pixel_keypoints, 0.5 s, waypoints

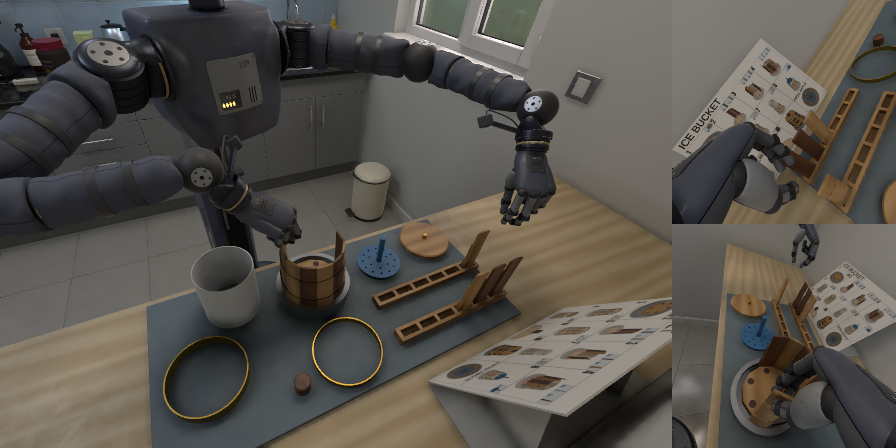R -115 25 668, 0 57 82, 99 11 -7, 3, tips 15 38 125, 24 55 126, 6 56 125, -10 42 56, -22 41 51. L 376 -22 691, -5 74 67, 8 -66 74, 18, tips 15 -30 125, 24 -64 126, 6 -63 125, -10 -40 66, -21 -39 59. Base. Camera 1530, 5 -74 -67

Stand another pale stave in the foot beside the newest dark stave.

R438467511442520508450521509t501509497i499495498m500497499r500500500l501499501 L694414500665474503672493496t500500500i500500500m500500500r500500500l501500499 B500500500
